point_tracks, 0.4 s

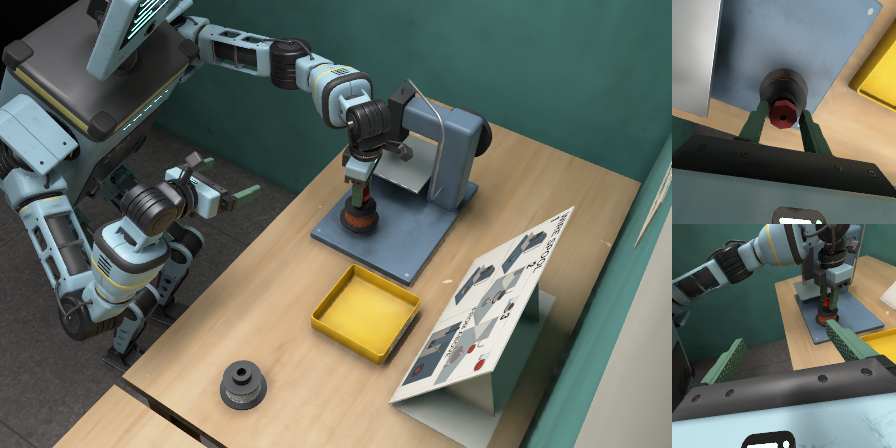R -203 -89 1290, 54 -31 78, 80 47 -37, 110. L 56 -68 1481, -4 67 74, -37 68 -63, 45. Base. Camera 1164, 4 -68 -74
0: (185.0, 193.8, 1.196)
1: (204.9, 161.9, 1.313)
2: (255.1, 191.8, 1.266)
10: (364.2, 151.6, 1.392)
11: (355.2, 201.9, 1.461)
12: (365.3, 182.9, 1.502)
base: (0.000, 0.000, 0.000)

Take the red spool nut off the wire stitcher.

10: (364.2, 151.6, 1.392)
11: (358.3, 195.9, 1.473)
12: (362.3, 188.7, 1.489)
